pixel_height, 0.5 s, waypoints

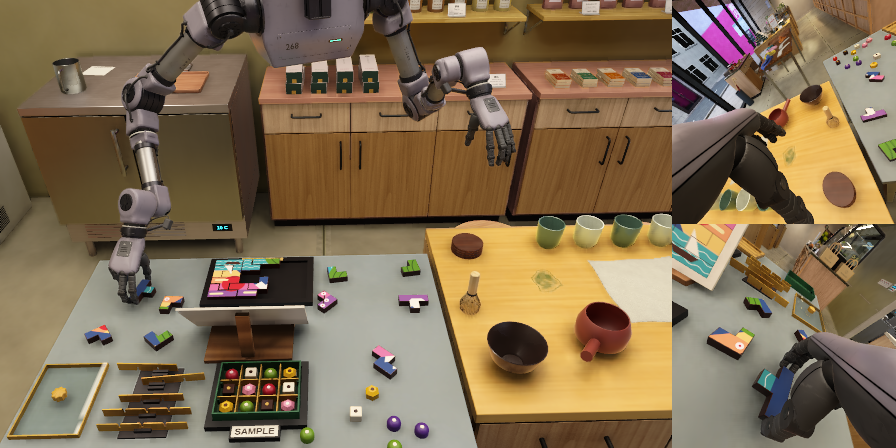R -521 930 1052, 0 100 0, -17 0 -98, 71, tips 15 3 124, 24 89 125, 5 89 125, -11 40 62, -27 38 56. L 370 642 1248, 0 100 0, -40 0 92, 96, tips 15 12 123, 26 -105 124, 5 -106 125, -16 -106 122, -40 -102 103. Base. Camera 953, -1 57 82, 100 1 0

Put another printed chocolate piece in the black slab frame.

R138280049500498501485t500509500i500495500m500495500r500501495l500501497 L480150311 B500500500
